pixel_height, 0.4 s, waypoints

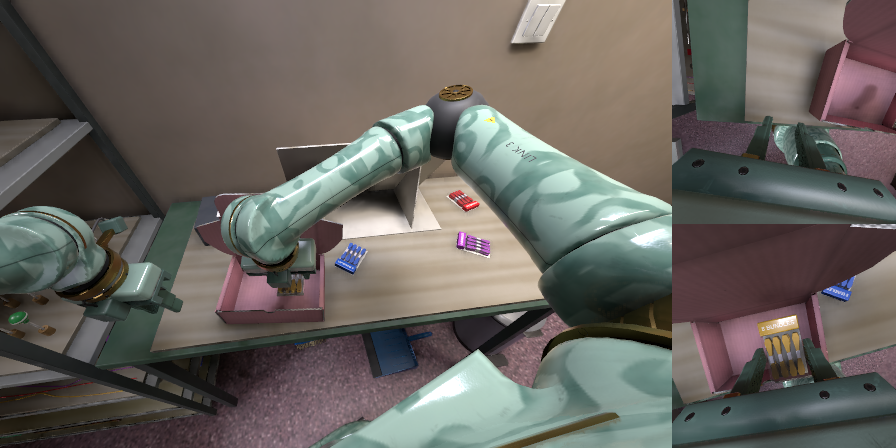R -89 423 258, 0 96 28, 100 -1 4, 52. L -303 415 188, 8 99 14, 100 -9 2, 32. Base. Head -27 47. Camera 541, 0 73 68, 100 0 0

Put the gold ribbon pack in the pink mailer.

R291276093501500501499 L163305125 B500500500 E501500
